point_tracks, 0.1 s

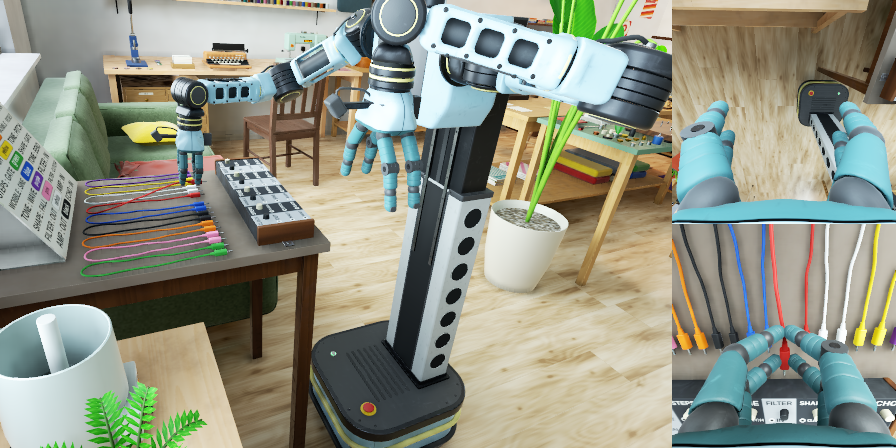R -385 -119 1162, -13 91 40, -40 -42 81, 0, tips 19 -6 132, 19 7 132, -19 11 131, -19 -10 131. L 61 -61 641, -8 89 46, -43 -44 78, 112, tips 19 66 131, 19 -66 131, -19 -66 131, -19 66 131. Base. Camera 525, 8 -89 -46
0: (188.8, 132.7, 1.114)
1: (189.3, 179.0, 1.154)
2: (188.3, 176.5, 1.170)
3: (0.019, -0.006, 0.132)
4: (0.019, 0.007, 0.132)
5: (-0.019, 0.011, 0.131)
6: (-0.019, -0.010, 0.131)
10: (387.7, 97.4, 0.586)
11: (355.5, 165.7, 0.693)
12: (401.7, 199.5, 0.589)
13: (0.019, 0.066, 0.131)
14: (0.019, -0.066, 0.131)
15: (-0.019, -0.066, 0.131)
16: (-0.019, 0.066, 0.131)
base: (0.000, 0.000, 0.000)

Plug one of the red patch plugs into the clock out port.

0: (202.6, 119.9, 1.119)
1: (194.0, 166.6, 1.130)
2: (192.6, 165.4, 1.147)
3: (0.018, 0.017, 0.119)
4: (0.019, -0.026, 0.110)
5: (-0.019, -0.020, 0.112)
6: (-0.019, 0.021, 0.112)
10: (388.0, 97.1, 0.587)
11: (355.7, 165.6, 0.693)
12: (401.8, 199.2, 0.590)
